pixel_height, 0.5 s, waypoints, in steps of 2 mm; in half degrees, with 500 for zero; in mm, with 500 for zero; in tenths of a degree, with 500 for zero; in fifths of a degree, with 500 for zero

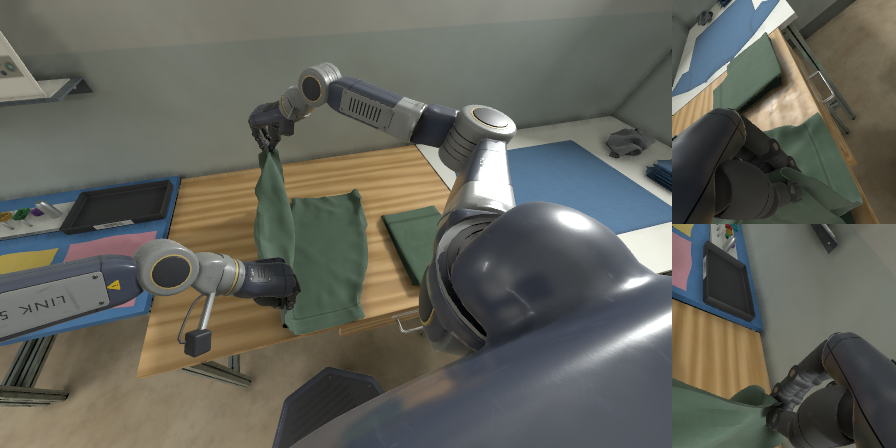R -181 370 551, -20 96 19, -94 -24 25, 0, tips 15 38 125, 22 51 126, 7 49 126, -12 47 122, -27 49 109. L -105 487 178, 6 100 1, -95 6 -30, 0, tips 15 -40 126, 23 -53 126, 5 -51 127, -12 -47 121, -28 -49 109. Base. Head -34 52. Camera 767, 0 78 62, 100 0 0

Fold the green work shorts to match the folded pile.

R241150199500492500500t505536481i496478489m497490494r500500500l500500500 L265308140499493501501t505461480i496521489m500514492r500500500l500500500 B492484462
